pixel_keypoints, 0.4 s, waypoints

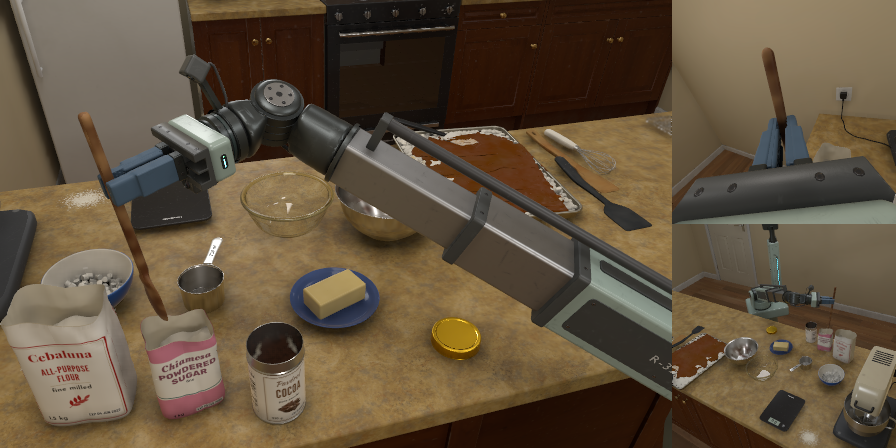R -237 -40 598, -72 47 -51, -69 -42 59, 11. Camera 682, 1 -82 -57

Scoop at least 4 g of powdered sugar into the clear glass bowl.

R378406526292474532283464520
